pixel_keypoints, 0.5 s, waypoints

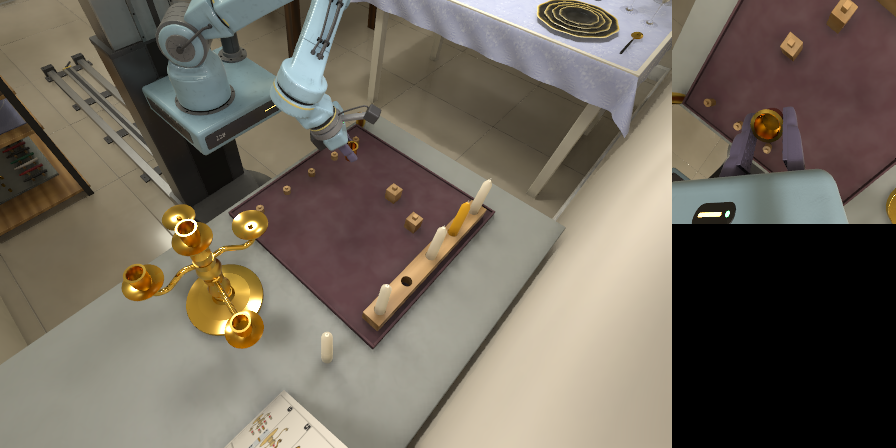R 33 -148 773, 51 46 73, 9 82 -57, 28. Camera 684, 2 -58 -82

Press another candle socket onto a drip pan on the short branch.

R404334289449419275442430293
